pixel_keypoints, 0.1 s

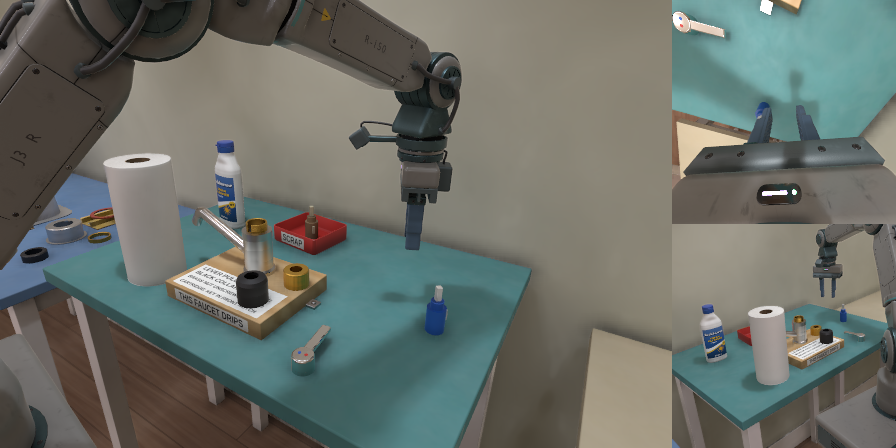R 116 18 626, -1 92 39, 13 -39 91, 34. Camera 385, 1 -92 -38

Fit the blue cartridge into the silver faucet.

R605420442600553443591528448
